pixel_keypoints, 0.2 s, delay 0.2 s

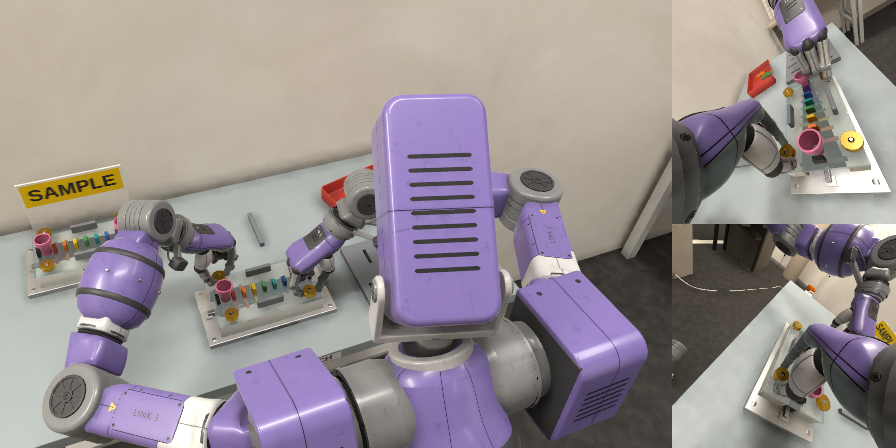R -49 122 1140, -4 71 70, -93 23 -29, 10, tips 15 30 124, 15 65 125, 7 45 63, -10 43 56. L -222 95 1157, -3 71 70, -74 45 -50, 11, tips 17 -28 124, 16 -63 125, 7 -45 63, -10 -43 56. Camera 953, 4 -71 -70

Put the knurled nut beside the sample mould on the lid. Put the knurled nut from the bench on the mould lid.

R476532497485594498466602496t500492500i500507500m500499502r500499501 L373505502371579499390563504t500508500i501491500m500500502r500501502
